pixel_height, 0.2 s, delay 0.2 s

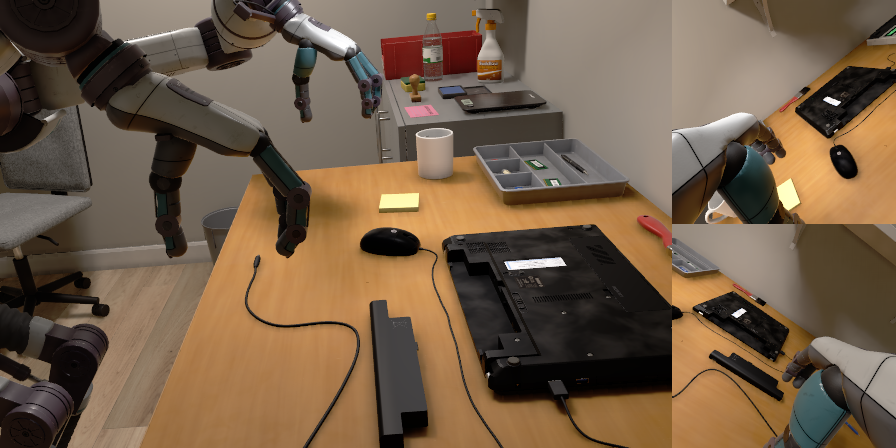R -127 243 575, -1 100 0, 100 1 -1, 89, tips 21 3 153, 30 112 155, 6 113 154. L -22 247 1108, 3 100 -2, -98 4 19, 90, tips 22 -3 153, 30 -112 155, 6 -113 154. Camera 465, -4 39 92, 100 9 0

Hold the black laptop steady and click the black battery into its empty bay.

R293247193500500499490t500508500i500496500m500496500 L385126194495524493490t500492500i500506500m500504500
